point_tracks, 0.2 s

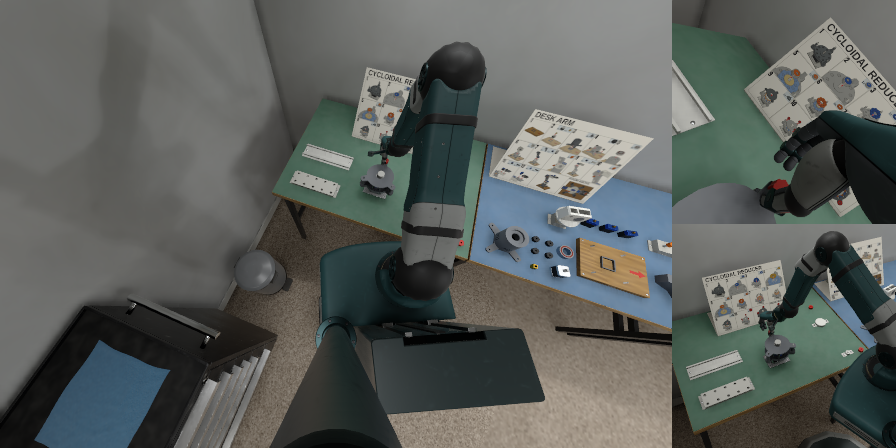R 202 -290 967, 0 36 93, 9 -93 36, 34, tips 13 20 125, 21 69 125, 4 69 125. Base. Camera 926, 0 -36 -93
0: (387.8, 135.8, 0.856)
1: (381.7, 161.2, 0.958)
2: (381.9, 150.8, 0.977)
3: (0.013, 0.020, 0.125)
4: (0.021, 0.069, 0.125)
5: (0.004, 0.069, 0.125)
base: (0.000, 0.000, 0.000)

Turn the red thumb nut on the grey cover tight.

0: (386.3, 141.4, 0.846)
1: (380.3, 165.9, 0.949)
2: (380.4, 156.5, 0.966)
3: (0.017, 0.026, 0.125)
5: (0.004, 0.070, 0.126)
